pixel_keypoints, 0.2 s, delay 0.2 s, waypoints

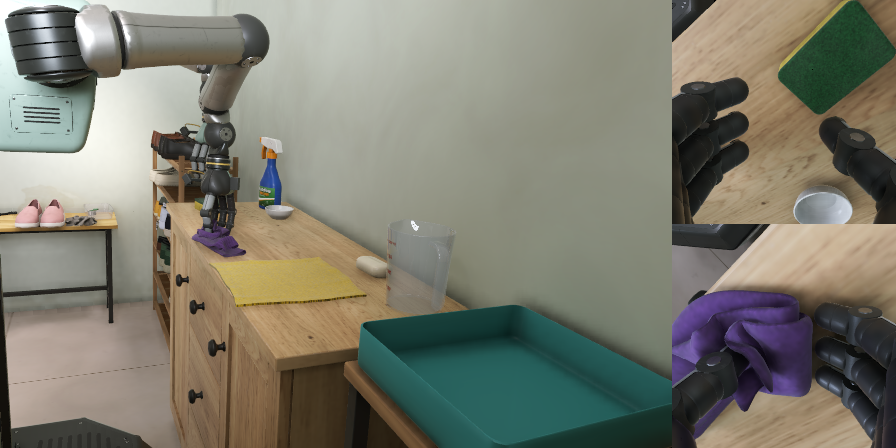R -304 10 1366, -8 99 11, 22 -9 97, 40, tips 0 -30 145, 23 27 146, 0 28 146, -23 28 147. L -366 -146 1587, -8 98 17, 27 -14 95, 45, tips 0 32 145, 23 -30 146, 0 -30 147, -23 -30 147. Base. Camera 353, 7 -97 -22

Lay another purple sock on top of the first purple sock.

R380437496374510506382507491t500517495i500492499m500492498r500492498 L376362500379423503368425497t500500500i500500500m500501500r500500500 B500500500
